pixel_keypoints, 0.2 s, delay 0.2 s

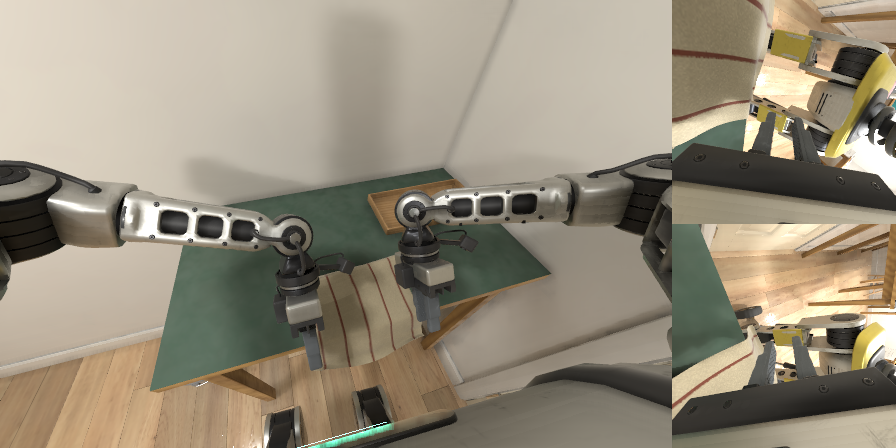R 170 176 416, 17 97 16, 20 12 -97, 24. L -37 219 379, 16 97 16, 20 12 -97, 24. Base. Head -12 48. Camera 474, 0 -67 -74

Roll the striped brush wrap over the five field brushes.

R582515474578595513591614518 L457559469472666518470640512 B500500500
